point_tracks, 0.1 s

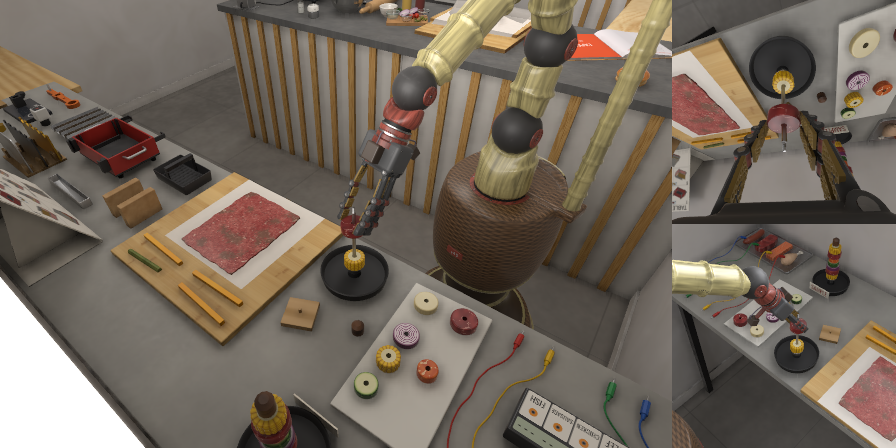R 39 -11 856, -38 86 34, 63 51 -59, 51. Base. Camera 759, -4 -73 -68
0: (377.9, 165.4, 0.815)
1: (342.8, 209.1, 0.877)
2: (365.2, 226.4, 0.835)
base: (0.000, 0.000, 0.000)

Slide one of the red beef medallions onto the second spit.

0: (377.5, 181.3, 0.842)
1: (343.8, 222.8, 0.903)
2: (365.1, 239.9, 0.862)
